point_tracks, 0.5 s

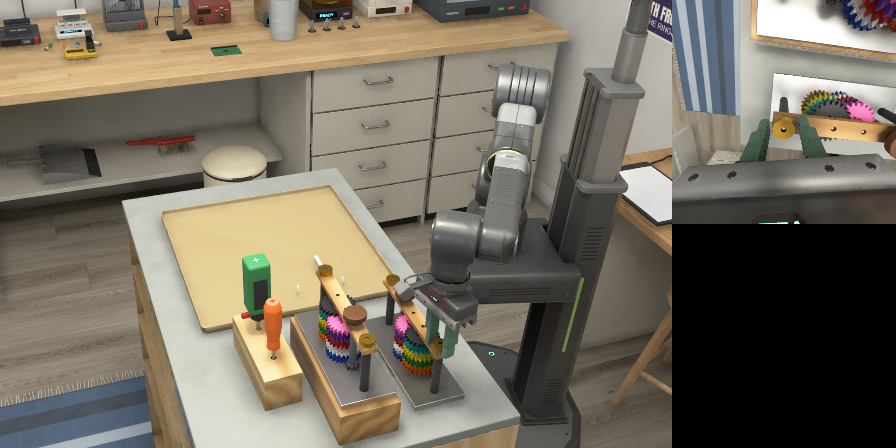R 180 206 1448, -3 84 54, -54 -47 70, 35. Base. Camera 1084, 3 -84 -55
0: (446.2, 286.7, 1.383)
1: (449.0, 351.3, 1.429)
2: (429.2, 333.0, 1.467)
base: (0.000, 0.000, 0.000)

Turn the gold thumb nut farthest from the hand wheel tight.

0: (446.1, 286.4, 1.383)
1: (454.6, 341.9, 1.450)
2: (423.0, 341.7, 1.447)
